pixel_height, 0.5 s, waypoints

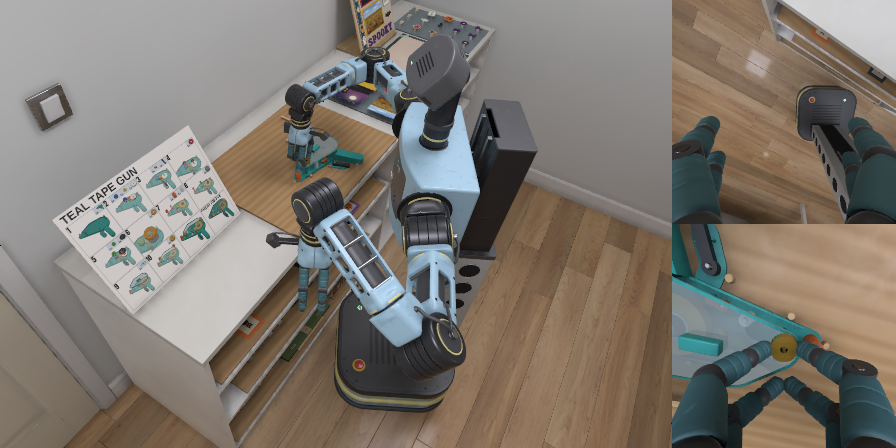R -57 995 1160, 0 100 0, -32 0 -95, 18, tips 19 -17 131, 19 17 131, -19 7 128, -19 -7 128. L 1 790 553, 0 100 0, 4 0 100, 112, tips 19 66 131, 19 -66 131, -19 -66 131, -19 66 131. Base. Camera 1064, 4 75 66, 100 -6 0

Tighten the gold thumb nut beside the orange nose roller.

R300157069500506500512t500494500i500506500m500514502r500486502 L314277274500500500500 B500500500
